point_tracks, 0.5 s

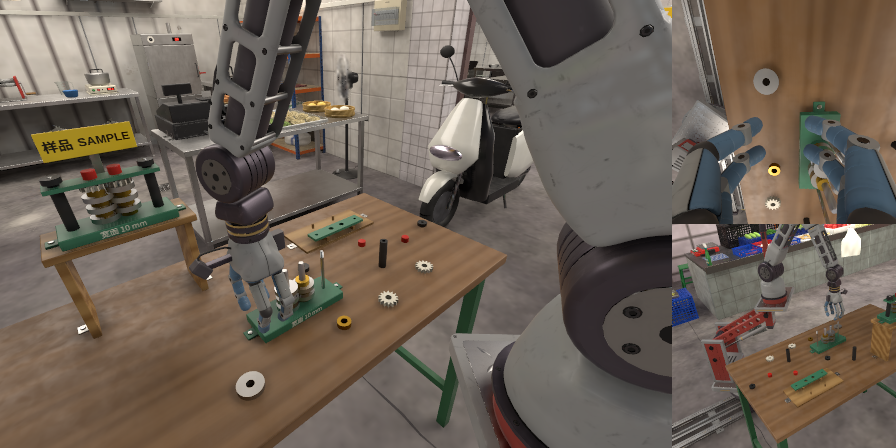R -123 143 559, 3 87 50, -64 -37 68, 46, tips 18 -31 147, 18 31 147, -18 31 147, -18 -30 146. Base. Camera 516, -2 -87 -49
0: (251.6, 248.8, 0.499)
1: (272.6, 318.5, 0.536)
2: (253.5, 297.3, 0.581)
3: (0.018, -0.031, 0.147)
4: (0.018, 0.031, 0.147)
5: (-0.018, 0.031, 0.147)
6: (-0.018, -0.030, 0.146)
base: (0.000, 0.000, 0.000)

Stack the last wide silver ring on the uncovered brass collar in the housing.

0: (232.9, 313.9, 0.484)
1: (255.6, 381.4, 0.520)
2: (237.1, 354.5, 0.566)
5: (-0.018, 0.030, 0.146)
